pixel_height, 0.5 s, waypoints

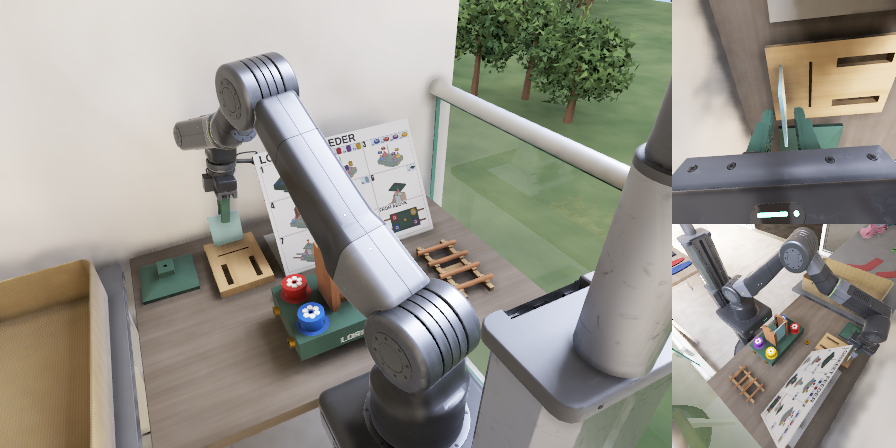R -319 630 970, -14 99 -6, 41 0 -91, 24. Base. Camera 738, -3 57 82, 100 6 0

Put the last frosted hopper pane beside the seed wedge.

R223214108500500500476 B500500500
